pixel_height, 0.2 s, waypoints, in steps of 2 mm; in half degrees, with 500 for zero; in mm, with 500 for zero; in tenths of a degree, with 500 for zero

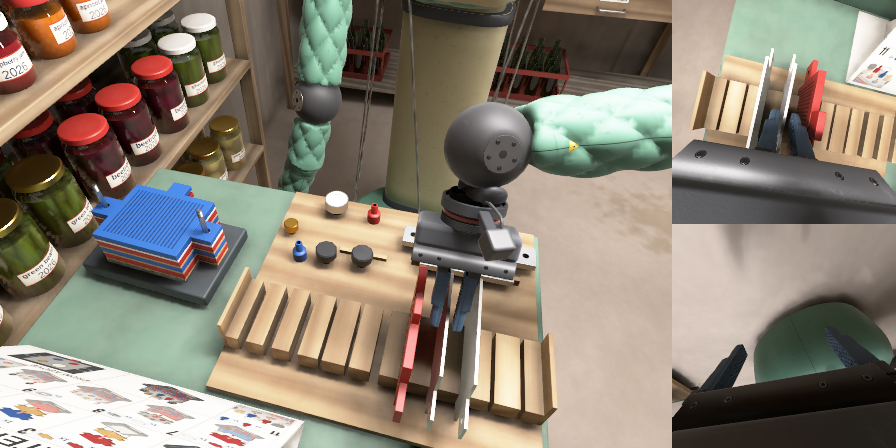R -107 1242 956, 45 87 20, -10 -18 98, 110. L 132 474 278, -12 88 -45, -97 0 25, 16. Base. Camera 1441, 0 74 67, 100 1 0

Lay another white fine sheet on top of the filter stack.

R307259099 L445318481500500500485 B500500500
